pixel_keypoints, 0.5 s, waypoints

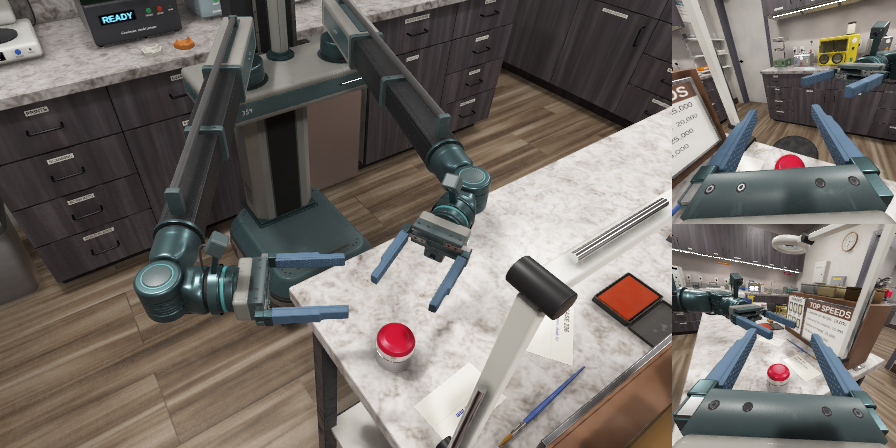R 3 83 619, 100 -4 2, 4 69 -73, 80. L 99 91 640, -55 62 -56, -84 -38 40, 80. Camera 1584, 0 -72 -69

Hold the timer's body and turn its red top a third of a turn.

R419628558500583553503666559 L598548552536604553595649557
